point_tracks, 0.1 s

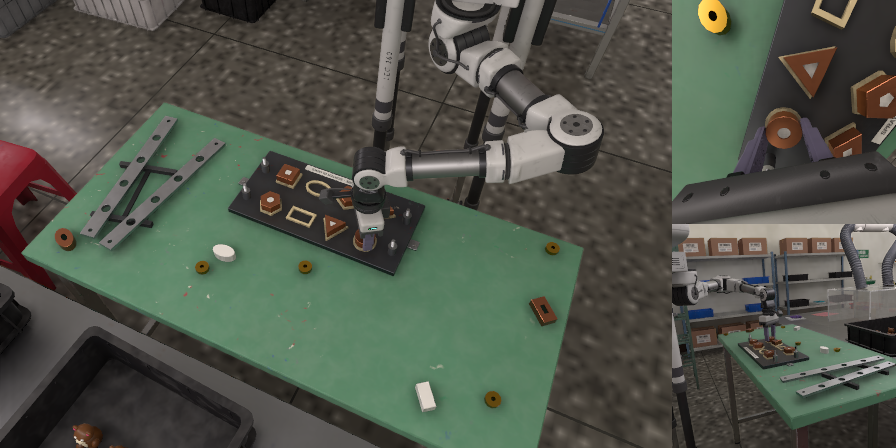R 65 26 1191, 0 58 81, -15 -81 57, 45. Base. Camera 1023, 0 -58 -81
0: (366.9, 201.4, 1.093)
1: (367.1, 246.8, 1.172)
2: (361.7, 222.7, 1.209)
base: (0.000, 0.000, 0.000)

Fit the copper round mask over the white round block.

0: (366.9, 201.6, 1.094)
1: (367.5, 249.2, 1.170)
2: (361.2, 221.0, 1.213)
